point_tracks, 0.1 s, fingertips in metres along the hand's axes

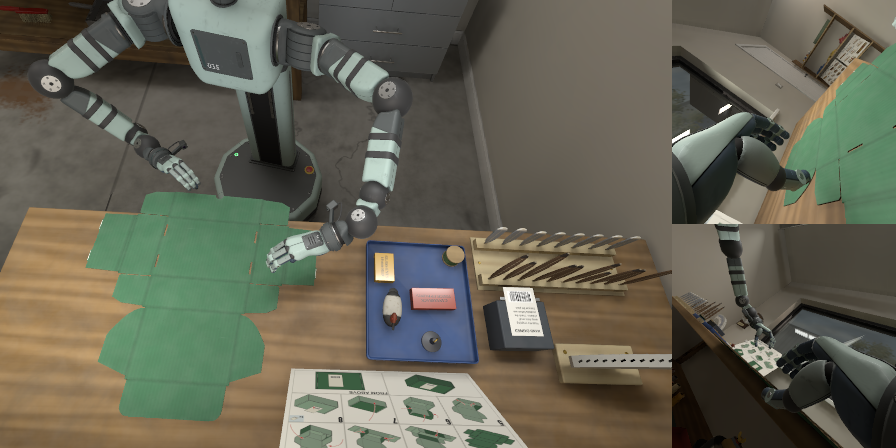R -398 -112 959, 64 74 23, 40 -7 -91, 33, tips 12 17 104, 18 62 105, 3 63 105, -10 63 102. L -122 82 777, -58 56 59, 72 2 69, 49, tips 13 -9 104, 18 -70 105, 3 -71 105, -10 -71 102. Base. Camera 1687, 7 -41 -91
0: (162.2, 149.7, 0.931)
1: (193.9, 184.8, 0.983)
2: (194.3, 181.5, 0.934)
3 thumb: (0.012, 0.017, 0.104)
4 index: (0.018, 0.062, 0.105)
5 middle: (0.003, 0.063, 0.105)
6 ring: (-0.010, 0.063, 0.102)
10: (310.0, 230.5, 0.706)
11: (293.8, 258.1, 0.801)
12: (268.6, 259.7, 0.753)
13 thumb: (0.013, -0.009, 0.104)
14 index: (0.018, -0.070, 0.105)
15 middle: (0.003, -0.071, 0.105)
16 ring: (-0.010, -0.071, 0.102)
base: (0.000, 0.000, 0.000)

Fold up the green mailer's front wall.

0: (169.9, 156.8, 0.934)
1: (200.3, 192.1, 0.973)
2: (200.1, 189.0, 0.931)
3 thumb: (0.012, 0.021, 0.104)
4 index: (0.018, 0.057, 0.105)
5 middle: (0.003, 0.058, 0.105)
6 ring: (-0.010, 0.058, 0.102)
10: (310.0, 230.5, 0.706)
11: (293.9, 258.1, 0.802)
12: (268.6, 259.8, 0.753)
13 thumb: (0.013, -0.008, 0.104)
14 index: (0.018, -0.071, 0.105)
16 ring: (-0.010, -0.072, 0.102)
